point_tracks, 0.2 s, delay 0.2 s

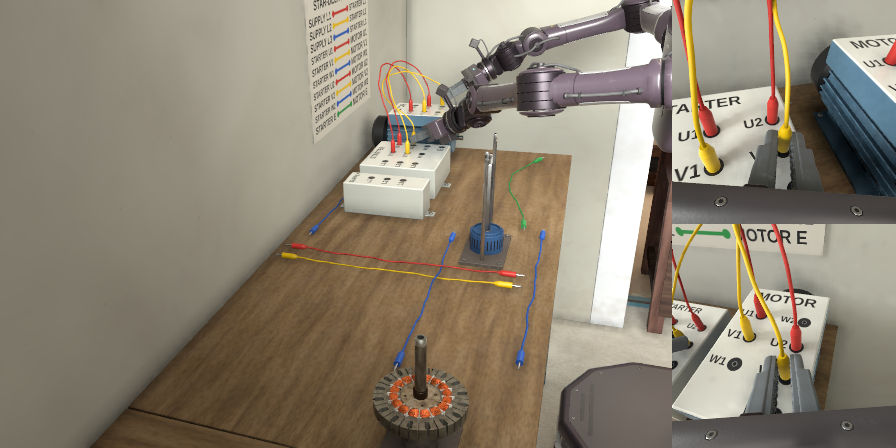R 322 -375 1912, -83 50 24, 0 -43 90, 11. L 221 -236 1790, -64 22 73, 65 -36 67, 11. Base. Camera 667, -5 -90 -43
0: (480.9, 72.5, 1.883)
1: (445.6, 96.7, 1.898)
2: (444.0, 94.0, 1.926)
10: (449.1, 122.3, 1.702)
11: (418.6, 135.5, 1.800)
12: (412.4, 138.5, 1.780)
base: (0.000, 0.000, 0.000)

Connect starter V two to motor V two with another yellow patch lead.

0: (480.9, 80.2, 1.892)
1: (445.8, 104.3, 1.913)
2: (444.8, 102.5, 1.931)
10: (449.6, 127.6, 1.707)
11: (418.4, 141.7, 1.802)
12: (414.3, 143.6, 1.789)
